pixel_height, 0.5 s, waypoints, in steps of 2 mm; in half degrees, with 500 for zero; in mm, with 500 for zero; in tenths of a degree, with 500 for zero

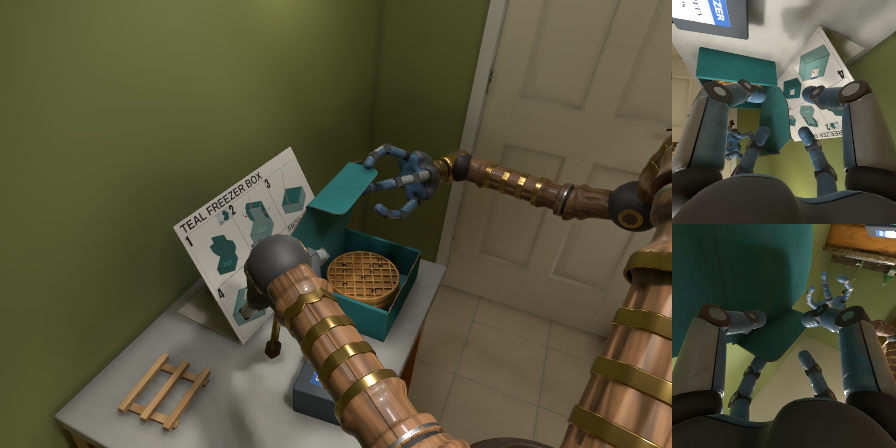R 117 592 967, -82 -8 -57, 50 -58 -64, 75, tips 0 -47 179, 47 0 178, 0 47 179, -54 0 177. L -65 620 659, -3 74 67, -77 40 -49, 76, tips 0 48 179, 48 0 179, 0 -47 179, -48 0 179. Base. Camera 1671, 2 59 81, 100 -4 0

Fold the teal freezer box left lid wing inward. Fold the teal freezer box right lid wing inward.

R381179536529486492501t500500500i501500500m500501500r505499501 L289281525505528517501i501500500m500500500r500500500 B500500500
